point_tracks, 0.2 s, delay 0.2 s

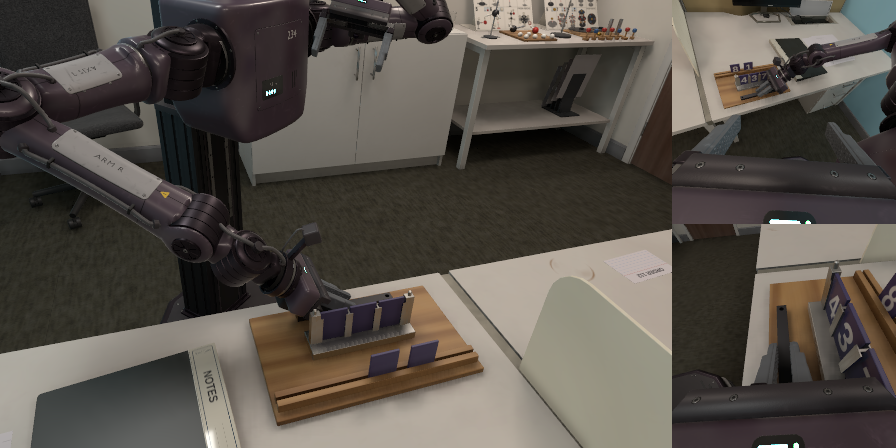R 15 131 810, 72 39 57, 33 53 -78, 15. L 21 -308 888, -25 92 -31, -97 -25 4, 110. Base. Camera 575, 6 -84 -54
0: (287.8, 277.7, 0.742)
1: (340.2, 294.3, 0.824)
2: (347.3, 307.8, 0.796)
10: (361.8, 4.3, 0.925)
11: (312.5, 46.7, 0.890)
12: (381.1, 63.3, 0.885)
base: (0.000, 0.000, 0.000)

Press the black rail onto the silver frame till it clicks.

0: (288.4, 256.5, 0.719)
1: (343.7, 278.4, 0.795)
2: (348.0, 286.1, 0.780)
